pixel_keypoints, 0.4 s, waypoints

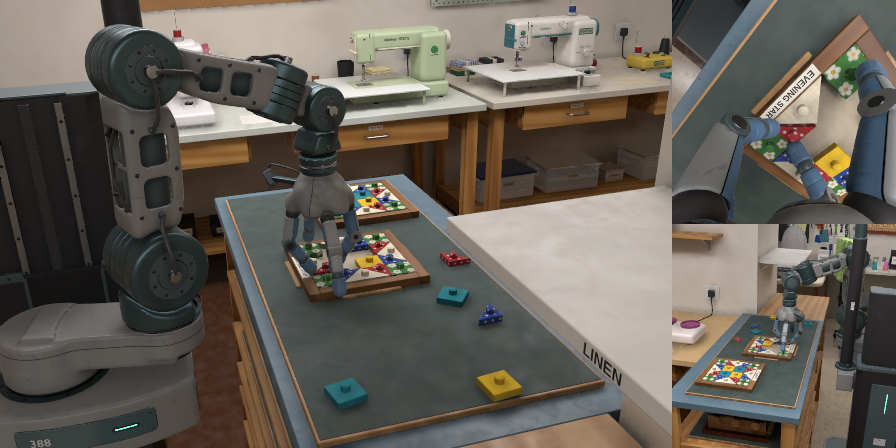R -22 63 1144, 4 92 39, 97 -13 22, 21, tips 0 -20 158, 107 0 150, 0 20 157, -107 0 150. Base. Camera 547, -4 -92 -39

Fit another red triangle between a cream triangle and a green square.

R483456500475560500496555499t500500499i509500494m500499499r491500494 B500500500
